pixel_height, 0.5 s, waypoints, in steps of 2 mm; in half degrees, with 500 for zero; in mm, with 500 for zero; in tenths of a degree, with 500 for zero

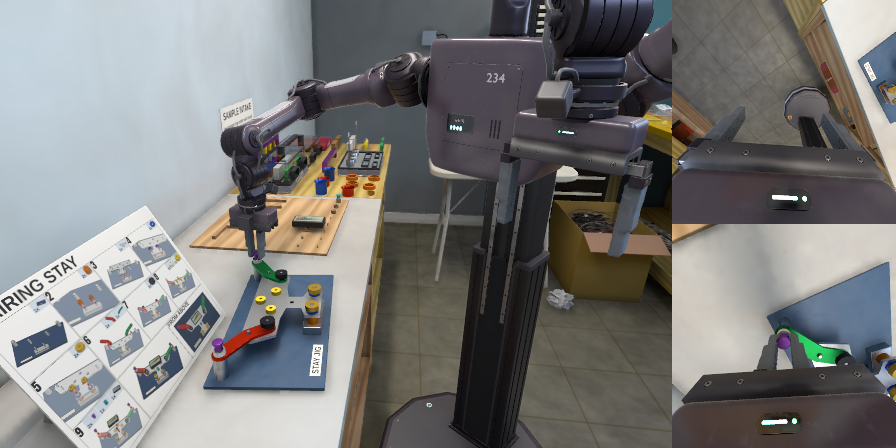R -209 492 997, -1 100 0, 93 1 -36, 17. L 240 192 444, 0 100 0, -67 0 74, 110. Base. Camera 1441, -1 39 92, 100 2 0

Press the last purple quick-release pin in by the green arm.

R256253472500500498483 L553225624500500500500 B500500500
